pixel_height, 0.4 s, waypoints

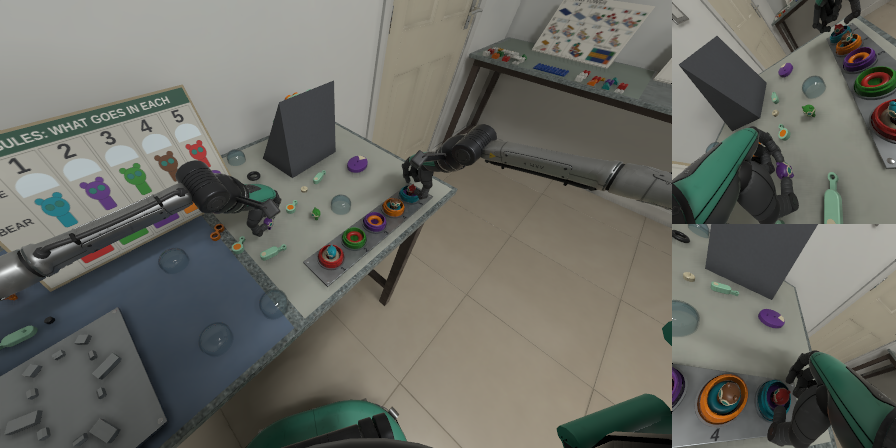R 219 455 520, 0 100 0, -32 0 95, 20, tips 17 22 107, 17 72 107, 6 44 74, -10 42 64, -22 41 57. L -143 459 389, -1 100 1, -35 0 -94, 10, tips 18 -28 106, 18 -63 108, 7 -44 71, -10 -40 63, -21 -39 57. Base. Head -14 42. Camera 487, 2 76 65, 100 -3 0

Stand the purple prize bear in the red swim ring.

R404182076500493500501t499500500i500500500m500500500r500499501l501499501 L282207089500488500490t500498499i501505499m500500495r500499496l500499496 B500500500
